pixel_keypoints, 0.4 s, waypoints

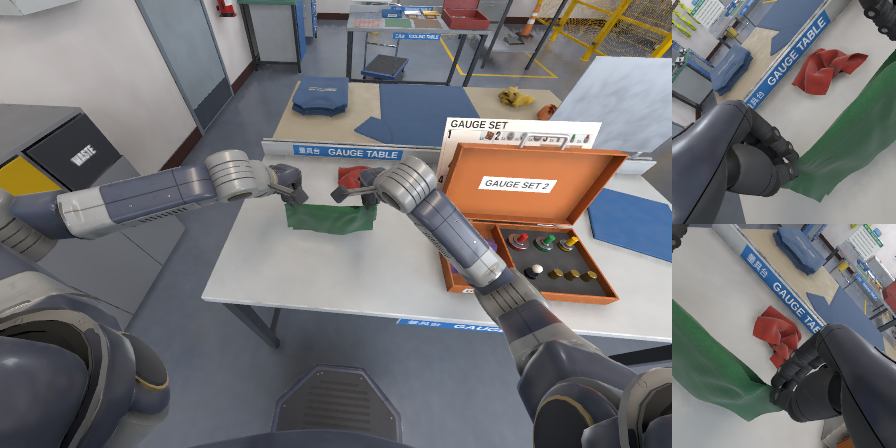R 80 -55 600, 1 49 87, -15 -86 48, 0, tips 14 38 125, 19 53 126, 4 52 126, -12 47 122, -27 49 109. L -110 -62 606, 1 49 87, -36 81 -45, 0, tips 15 -39 125, 22 -51 126, 4 -48 125, -12 -47 122, -28 -49 109. Base. Head 5 52. Camera 605, 0 -61 -79

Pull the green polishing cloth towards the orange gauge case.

R585411528572460529570451527t504530486i500484493m501490495r500500500l500500500 L499403532498453533502445531t504470485i498518492m501506497r500499500l500500500 B500500500
